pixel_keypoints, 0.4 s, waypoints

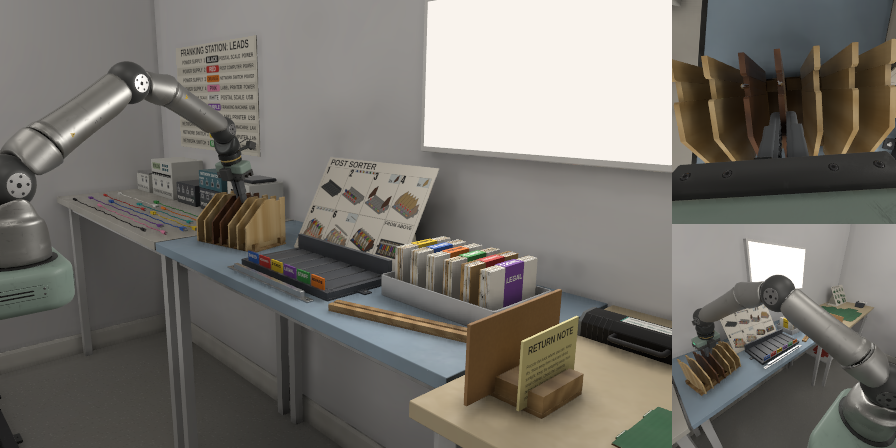R -293 -80 1793, 18 89 43, 80 12 -59, 5. Base. Camera 1238, 0 -98 -21

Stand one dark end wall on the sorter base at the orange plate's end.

R396336475405392474408393477
